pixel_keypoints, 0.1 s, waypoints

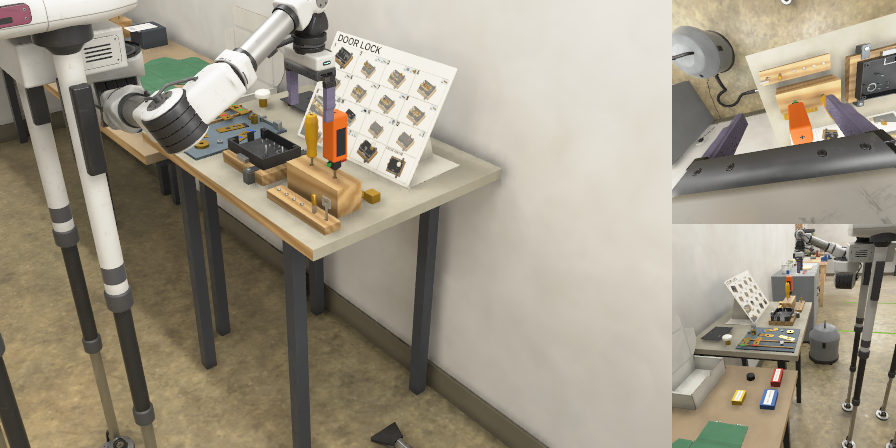R -52 -239 1472, 0 86 51, -62 -40 68, 110. Base. Camera 1691, 0 -86 -51

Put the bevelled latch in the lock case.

R470223504485318514459301495 B500500500
